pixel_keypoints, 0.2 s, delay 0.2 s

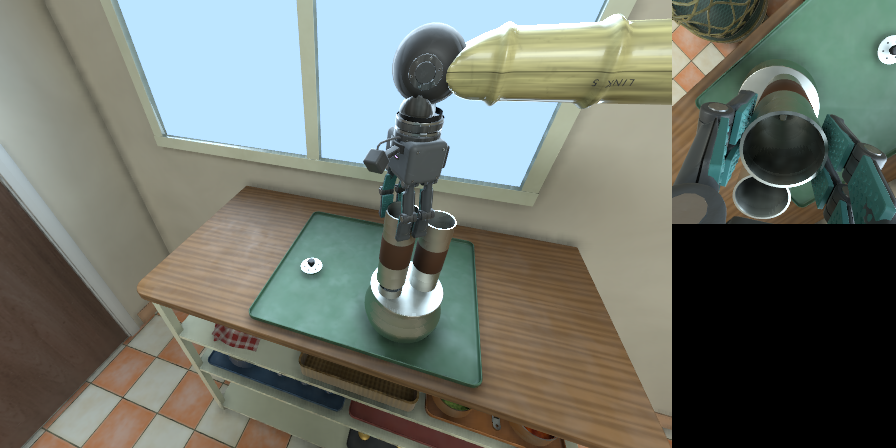R 113 -11 493, 0 78 62, -28 -60 75, 55. Base. Camera 602, 0 -78 -62

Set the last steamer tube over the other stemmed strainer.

R573415537571524541555490523 B500500500
